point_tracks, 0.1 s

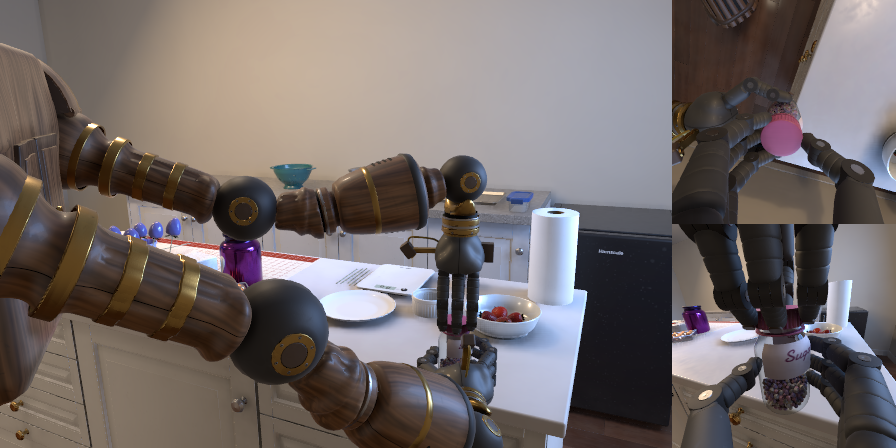R 203 221 914, 12 -26 96, 99 -1 -13, 47, tips 0 -33 145, 23 32 146, 0 31 146, -23 31 146. L 204 157 901, 2 98 22, 24 -21 95, 40, tips 0 27 145, 23 -23 146, 0 -31 147, -23 -16 145. Camera 540, -3 -97 -24
0: (461.7, 392.3, 0.799)
1: (434.2, 352.4, 0.918)
2: (474.3, 353.2, 0.910)
3: (0.000, -0.033, 0.145)
4: (0.023, 0.032, 0.146)
5: (0.000, 0.031, 0.146)
6: (-0.023, 0.031, 0.146)
10: (458.7, 247.4, 0.875)
11: (456.6, 310.0, 0.930)
12: (455.8, 323.5, 0.873)
13: (0.000, 0.027, 0.145)
14: (0.023, -0.023, 0.146)
15: (0.000, -0.031, 0.147)
16: (-0.023, -0.016, 0.145)

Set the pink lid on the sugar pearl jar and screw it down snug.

0: (462.1, 391.9, 0.797)
1: (437.9, 352.2, 0.915)
2: (469.0, 352.6, 0.909)
3: (0.000, -0.004, 0.136)
4: (0.023, 0.017, 0.143)
5: (0.000, 0.017, 0.143)
6: (-0.023, 0.016, 0.142)
10: (459.2, 247.3, 0.874)
11: (457.9, 311.6, 0.921)
12: (455.1, 321.5, 0.880)
13: (0.000, 0.001, 0.135)
14: (0.023, -0.010, 0.142)
15: (0.000, -0.010, 0.142)
16: (-0.023, -0.011, 0.142)
